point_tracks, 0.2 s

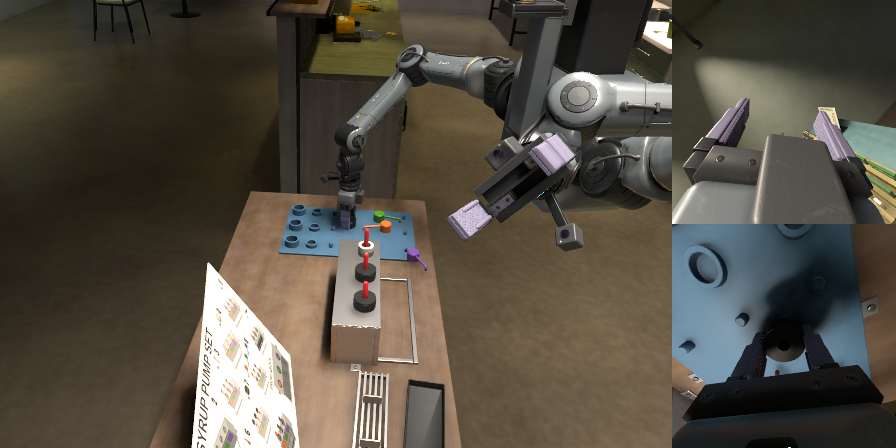R 39 -10 1804, -3 85 53, 32 -50 81, 51. L 160 -29 543, -52 24 -82, -61 58 55, 94. Base. Camera 1748, 3 -85 -53
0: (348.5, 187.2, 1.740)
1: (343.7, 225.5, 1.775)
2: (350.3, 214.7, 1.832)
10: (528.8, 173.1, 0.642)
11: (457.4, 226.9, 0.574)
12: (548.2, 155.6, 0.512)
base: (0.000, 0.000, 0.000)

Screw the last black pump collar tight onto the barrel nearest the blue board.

0: (348.6, 184.3, 1.733)
1: (344.0, 222.4, 1.771)
2: (350.1, 212.4, 1.823)
